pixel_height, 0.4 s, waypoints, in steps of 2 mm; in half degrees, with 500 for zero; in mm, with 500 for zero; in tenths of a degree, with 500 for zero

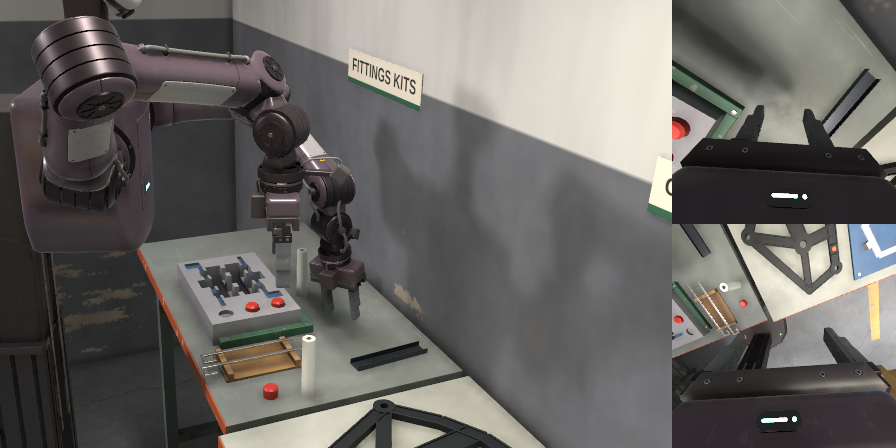R -69 472 1030, 0 100 0, 12 0 -99, 110. L 38 758 1416, 14 99 8, 84 -8 -54, 55. Base. Camera 1630, 1 37 93, 100 -3 0

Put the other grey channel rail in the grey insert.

R280261579 L381330429514554496500 B500500500
